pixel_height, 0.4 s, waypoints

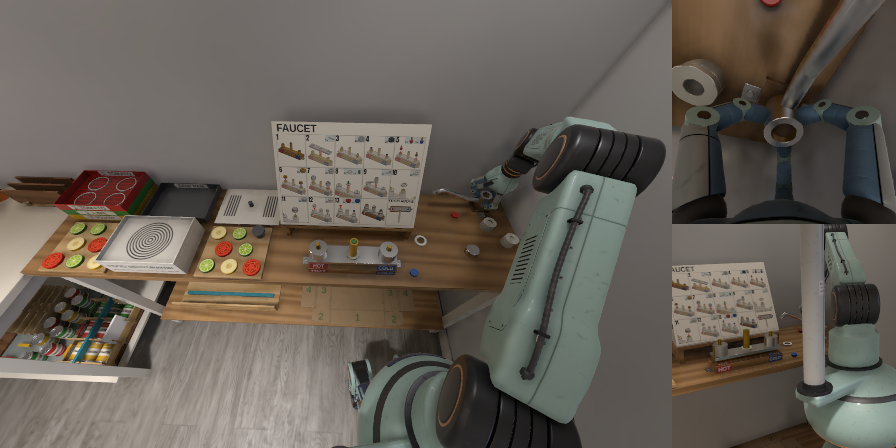R 532 644 554, 0 99 13, 13 -13 98, 33, tips 0 -26 133, 20 11 132, -21 12 132. Base. Camera 689, 0 83 56, 100 0 0

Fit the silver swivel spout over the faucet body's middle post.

R489188104501496500485t500512493i485492490m516490489 B500500500
